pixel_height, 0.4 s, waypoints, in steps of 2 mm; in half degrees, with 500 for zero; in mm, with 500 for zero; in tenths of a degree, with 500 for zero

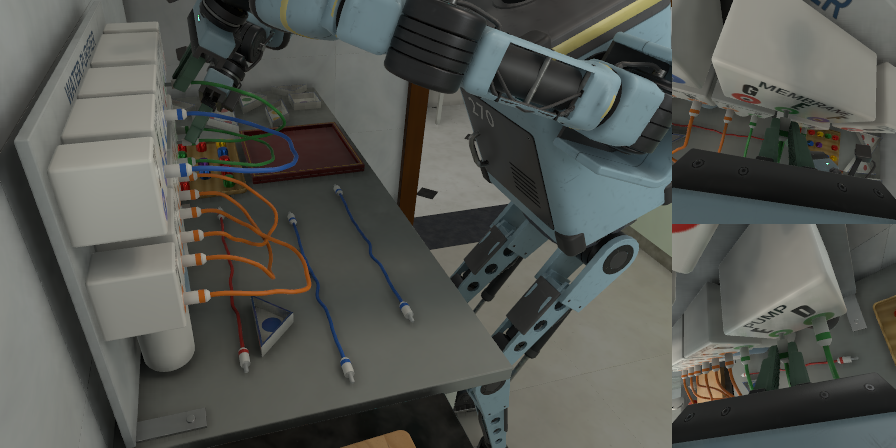R -263 402 885, -43 72 -54, -23 49 84, 13. L -247 271 819, -60 80 8, -26 -28 93, 13. Base. Camera 1409, 1 56 83, 100 -1 0

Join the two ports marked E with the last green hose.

R180138502500501501487 L167083566500500501487 B500500500
